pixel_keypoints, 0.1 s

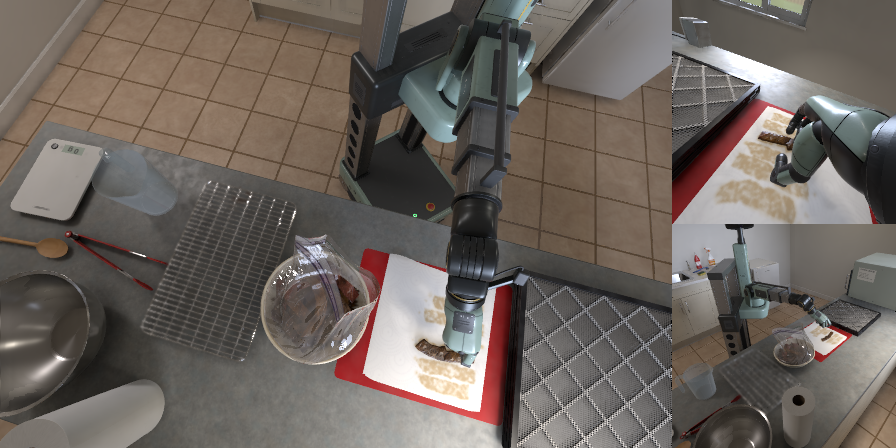R 276 236 589, 31 39 87, -23 92 -33, 22, tips 17 21 106, 17 73 108, 6 43 74, -10 40 66. Camera 697, 1 -29 -96

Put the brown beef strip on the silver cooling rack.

R646678507628656517629686518t500500500i500500500m500500501r500500500
